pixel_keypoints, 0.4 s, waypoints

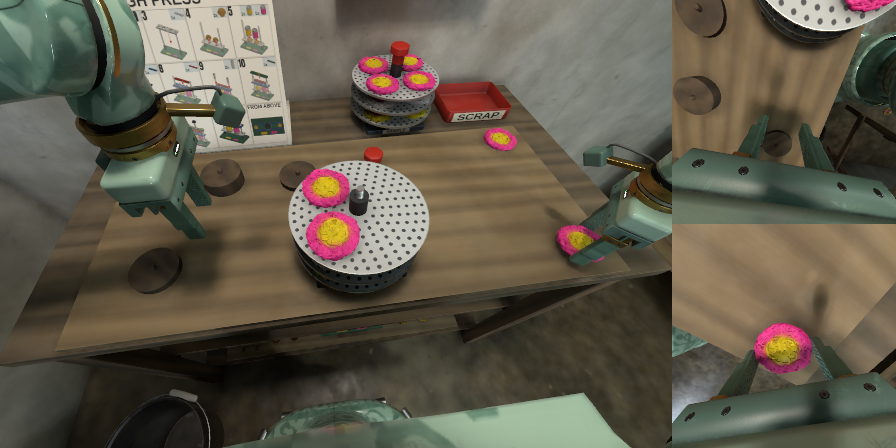R 430 29 453, 0 56 83, 61 -66 44, 73. L -184 -13 350, 0 56 83, 13 82 -55, 44. Base. Head -7 56. Camera 428, 0 -56 -83

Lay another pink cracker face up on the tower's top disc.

R760406287684529332700470342 L307374499358514500366456500 B500500500
